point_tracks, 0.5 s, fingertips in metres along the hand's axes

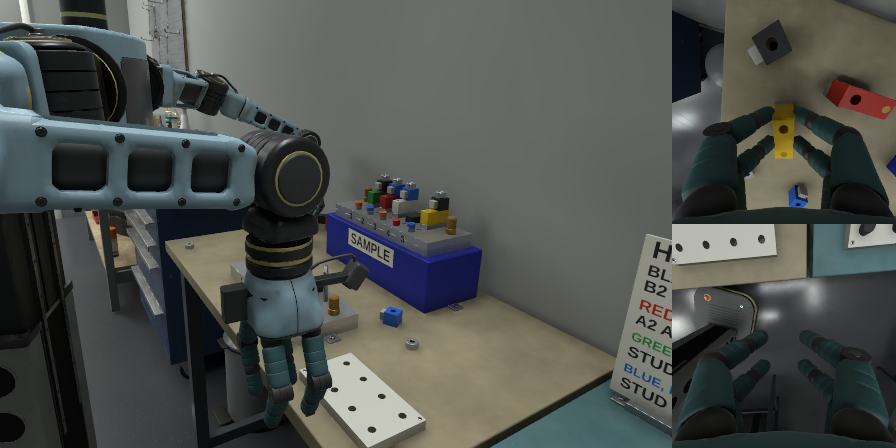R -54 166 455, -2 95 30, 47 28 -84, 32, tips 19 -24 131, 19 24 131, -19 24 131, -19 -24 131. L -87 -27 1389, -3 95 30, 73 22 -65, 16, tips 19 16 130, 19 -17 130, -19 -16 130, -19 16 130. Base. Camera 1288, 2 -95 -30
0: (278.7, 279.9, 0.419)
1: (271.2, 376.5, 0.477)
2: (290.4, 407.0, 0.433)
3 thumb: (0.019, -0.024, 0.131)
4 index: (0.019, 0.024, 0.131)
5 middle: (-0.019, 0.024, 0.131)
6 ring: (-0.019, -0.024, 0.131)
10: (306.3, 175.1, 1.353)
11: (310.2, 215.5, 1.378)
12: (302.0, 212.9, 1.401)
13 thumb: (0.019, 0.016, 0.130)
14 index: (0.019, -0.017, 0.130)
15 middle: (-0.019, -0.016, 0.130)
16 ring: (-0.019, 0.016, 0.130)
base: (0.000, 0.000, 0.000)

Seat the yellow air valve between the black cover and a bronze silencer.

0: (278.3, 280.1, 0.419)
1: (270.9, 376.8, 0.476)
2: (289.9, 407.2, 0.433)
5 middle: (-0.019, 0.023, 0.131)
10: (309.1, 151.7, 1.218)
11: (311.2, 196.5, 1.246)
12: (306.1, 195.0, 1.261)
13 thumb: (0.019, 0.003, 0.125)
14 index: (0.019, 0.004, 0.121)
15 middle: (-0.019, 0.002, 0.122)
16 ring: (-0.019, -0.003, 0.122)
base: (0.000, 0.000, -0.001)
